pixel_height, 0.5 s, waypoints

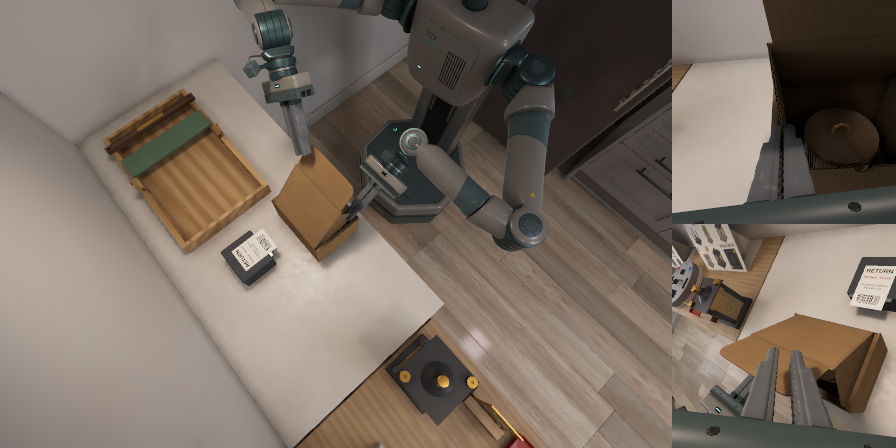R -87 733 429, 20 67 -71, -68 62 39, 14. L 29 906 323, -65 49 -59, -69 -5 72, 2. Base. Camera 1069, -1 95 31, 100 1 0

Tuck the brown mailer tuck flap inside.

R330169309493479509500 L348214161501500499498 B500500500
